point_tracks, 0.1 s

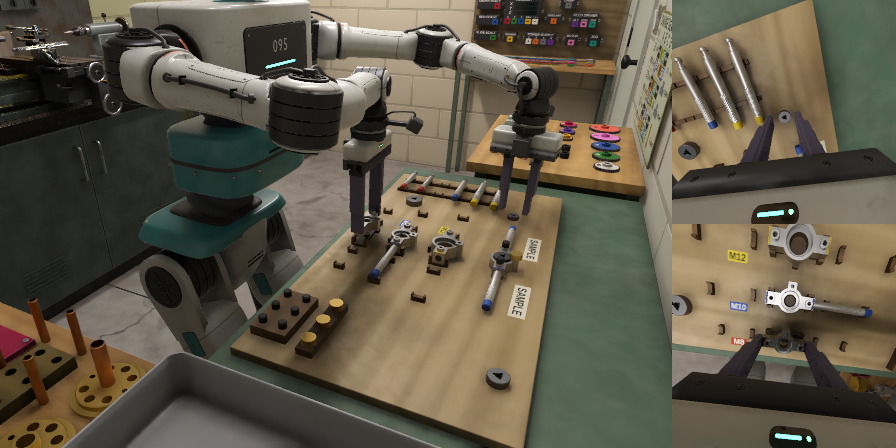R 61 -13 972, 0 90 44, -43 40 -81, 79. L 387 -39 1058, 0 90 44, 83 25 -50, 39. Base. Camera 483, 0 -90 -45
0: (367.1, 159.2, 0.919)
1: (374.4, 207.4, 1.012)
2: (355.5, 226.7, 0.932)
10: (523.2, 151.8, 1.005)
11: (527.4, 208.1, 1.044)
12: (500.0, 201.8, 1.073)
base: (0.000, 0.000, 0.000)

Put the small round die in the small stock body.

0: (367.0, 160.2, 0.920)
1: (373.6, 209.1, 1.009)
2: (356.5, 226.6, 0.937)
10: (523.0, 153.2, 1.006)
11: (527.2, 209.4, 1.045)
12: (499.8, 203.1, 1.074)
